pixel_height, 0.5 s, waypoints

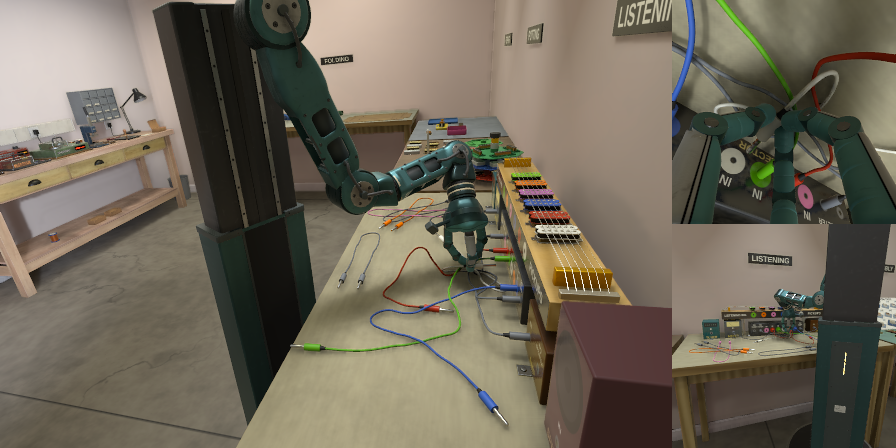R 265 456 808, 10 99 -1, 9 0 100, 6, tips 0 -18 153, 6 3 148, -8 5 149. Base. Camera 505, -4 38 92, 100 10 0

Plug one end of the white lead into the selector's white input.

R481262047500505506494t500520490i486491490m517491488 B500500500
